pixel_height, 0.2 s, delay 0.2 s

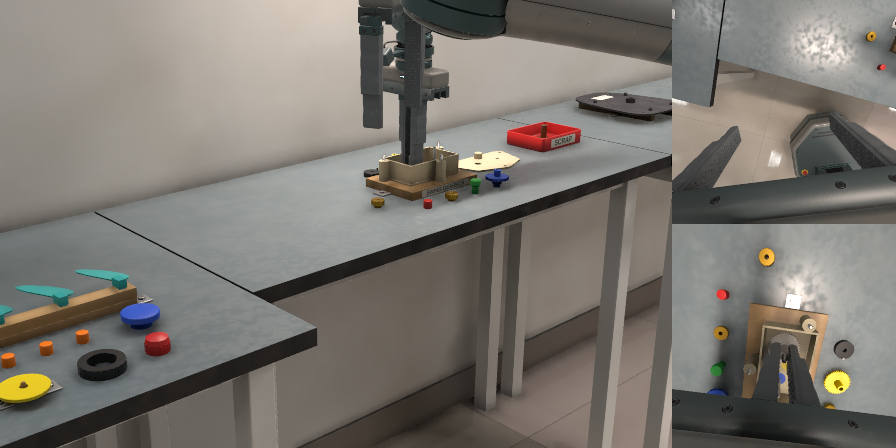R 132 439 1599, 0 100 0, -65 0 76, 11. L 75 263 1216, 0 100 0, 44 0 90, 128. Camera 491, 0 33 94, 100 1 0

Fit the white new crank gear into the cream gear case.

R411160050500500500519 L393107229500500500500
